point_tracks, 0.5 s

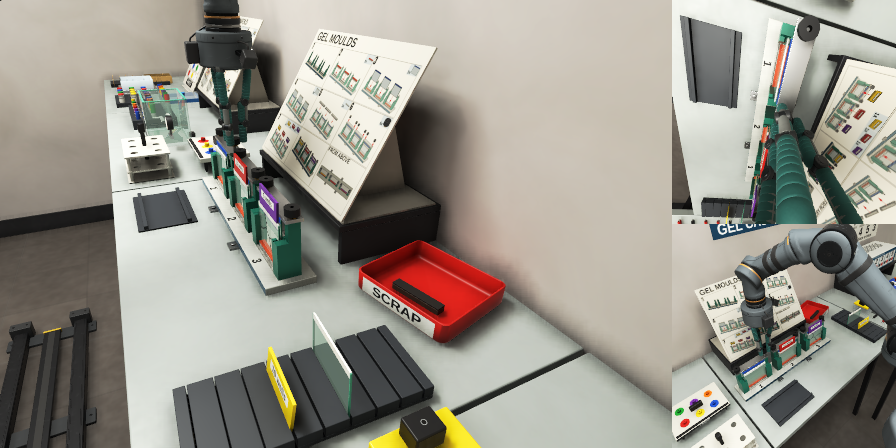R -211 -180 866, -2 88 47, 13 -47 87, 23. Base. Camera 399, 2 -88 -47
0: (226.8, 74.3, 0.810)
1: (228.7, 138.5, 0.848)
2: (236.0, 132.6, 0.885)
base: (0.000, 0.000, 0.000)

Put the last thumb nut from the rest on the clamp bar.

0: (226.9, 76.4, 0.811)
1: (229.6, 139.8, 0.853)
2: (235.4, 135.0, 0.883)
